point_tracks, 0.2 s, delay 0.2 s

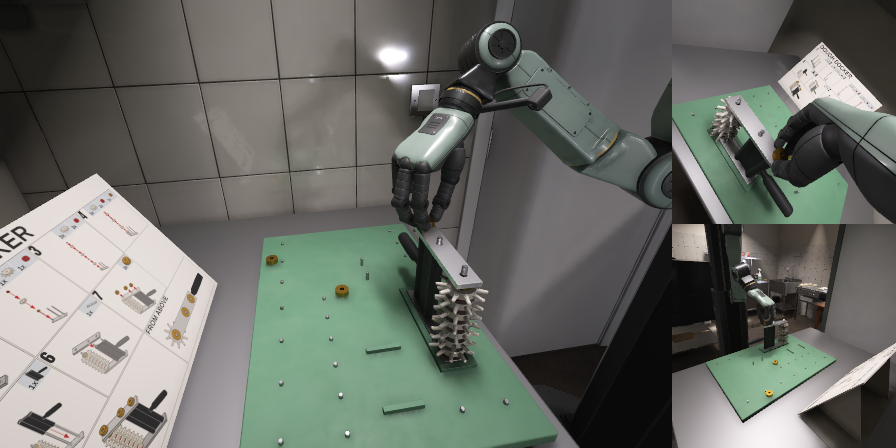R 150 -13 515, 5 89 46, -84 28 -46, 17, tips 19 38 148, 31 74 150, 8 75 150, -13 49 77. Base. Camera 422, -4 -89 -46
0: (433.7, 141.0, 0.460)
1: (434.7, 211.9, 0.523)
2: (418.6, 218.0, 0.506)
3: (0.019, 0.038, 0.148)
4: (0.031, 0.074, 0.150)
5: (0.008, 0.075, 0.150)
6: (-0.013, 0.049, 0.077)
base: (0.000, 0.000, 0.000)

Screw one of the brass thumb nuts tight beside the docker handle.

0: (434.5, 140.8, 0.459)
1: (433.7, 214.6, 0.514)
2: (420.0, 214.9, 0.515)
3: (0.021, 0.050, 0.145)
4: (0.030, 0.068, 0.148)
5: (0.008, 0.068, 0.148)
6: (-0.013, 0.049, 0.071)
